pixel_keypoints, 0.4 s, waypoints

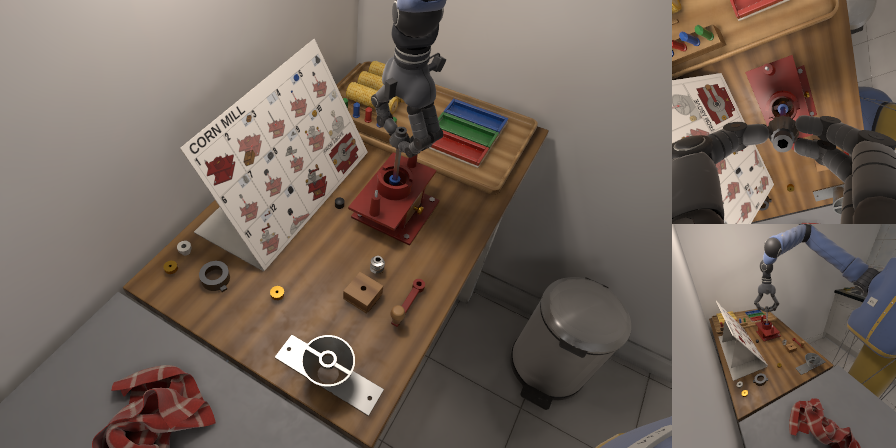R 128 -165 1007, 0 64 77, 58 62 -52, 30, tips 0 -30 159, 15 23 161, -15 24 161. Base. Camera 873, 0 -64 -77

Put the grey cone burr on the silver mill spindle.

R568325534557389527568404535t500509496i500495499m500491496 B500500500
